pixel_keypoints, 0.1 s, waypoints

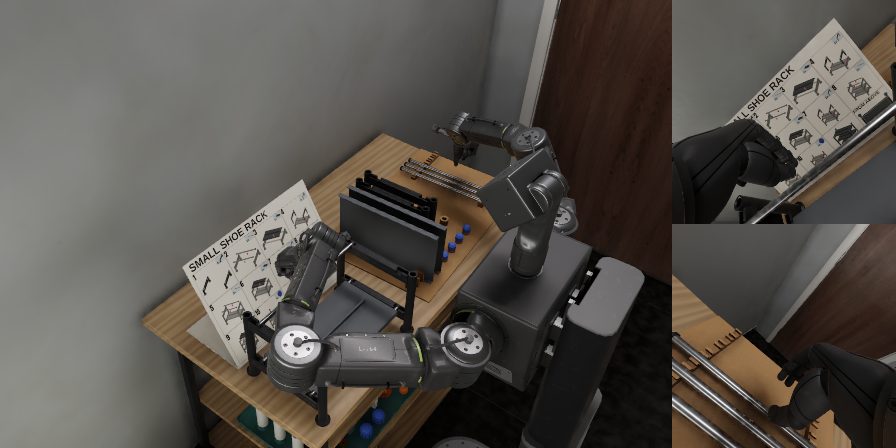R 387 -204 2185, -10 75 65, 55 -50 67, 31, tips 9 18 104, 18 61 105, 3 61 105, -8 34 55, -18 33 50. L -93 123 1600, 0 74 67, 78 42 -46, 0, tips 13 -35 104, 20 -42 105, 5 -42 105, -8 -34 52, -18 -33 47. Base. Camera 1407, 0 -74 -67

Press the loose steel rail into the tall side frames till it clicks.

R629355500617407501623398498t500500500i500500500r500500499l501500500 L457521500462580500456574500t500496499i499503499m500502499r500501500l500499499 B500500500
